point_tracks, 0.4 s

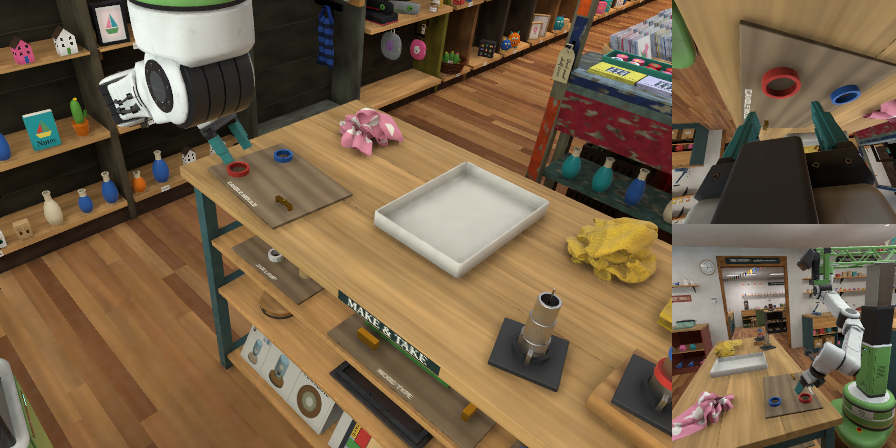R -255 -187 1358, 49 81 32, 42 -54 73, 74. Base. Camera 757, 4 -79 -61
0: (209.4, 109.0, 1.320)
1: (225.3, 158.4, 1.324)
2: (245.7, 142.4, 1.393)
base: (0.000, 0.000, 0.000)

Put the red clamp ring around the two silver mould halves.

0: (210.4, 113.5, 1.329)
1: (226.2, 162.5, 1.332)
2: (246.4, 146.4, 1.401)
